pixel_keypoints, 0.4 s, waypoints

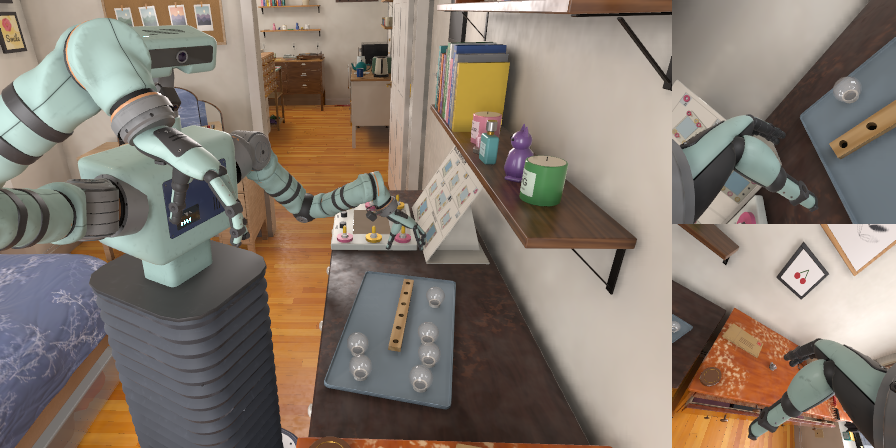R -148 1 513, 2 90 43, 88 19 -44, 81, tips 13 -10 103, 18 89 104, 3 90 105. L 196 63 1273, 3 90 44, -100 0 7, 80, tips 12 7 104, 18 -85 105, 3 -86 105. Base. Camera 713, -2 -90 -43

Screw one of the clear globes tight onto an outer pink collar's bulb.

R353344498338488499405513498 L604515387581574398620580385t500500500i500500500m500500500 B500500500
